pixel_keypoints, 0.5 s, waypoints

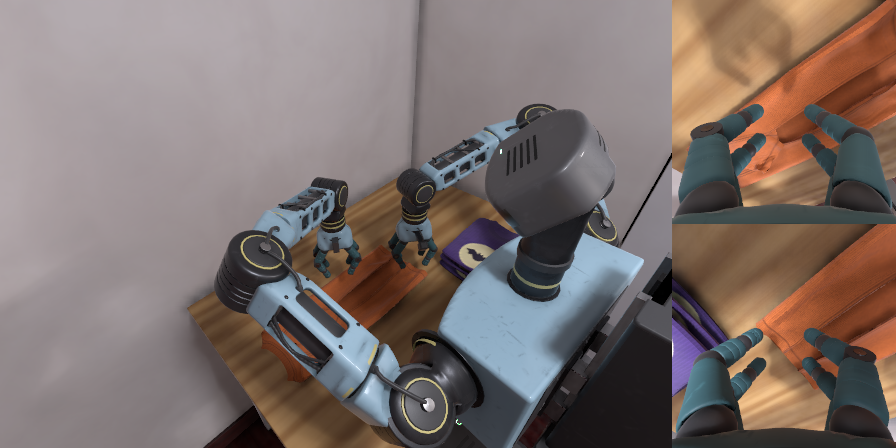R 199 88 927, 10 77 62, -99 14 -2, 42, tips 19 -29 131, 19 29 131, -19 29 131, -19 -29 131. L 6 108 896, 10 78 61, 99 -13 2, 41, tips 19 29 131, 19 -29 131, -19 -29 131, -19 29 131. Base. Camera 737, -9 -77 -63

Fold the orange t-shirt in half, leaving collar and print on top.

R584504508585548524571565491t500500500i500500500m500501500r500500500 L547472632552520629539532603t500500500i500500500m500500500r500500500 B500500500
